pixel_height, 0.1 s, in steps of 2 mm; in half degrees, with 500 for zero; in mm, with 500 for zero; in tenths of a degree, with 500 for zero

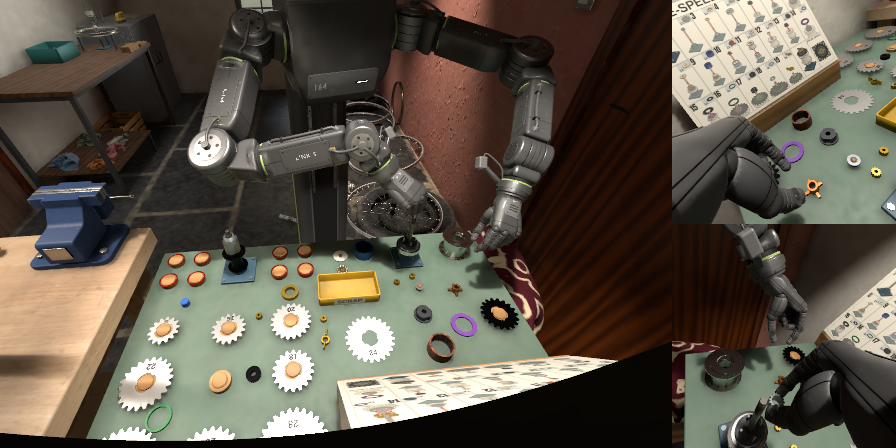R 167 430 539, 22 94 27, 77 0 -64, 3, tips 13 28 105, 13 52 106, 6 36 56, -8 35 50, -18 34 46. L 303 475 473, -34 94 5, 13 0 99, 11, tips 12 -22 105, 12 -56 106, 6 -36 63, -8 -34 55, -18 -33 50. Base. Camera 1404, 0 66 75, 100 0 0

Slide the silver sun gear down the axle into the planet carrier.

R415205487500498499497t500505499i500495499m500500500r500500500l501500499 L476242464500500500501t500500500i500500500m500500500l500500500 B500500500
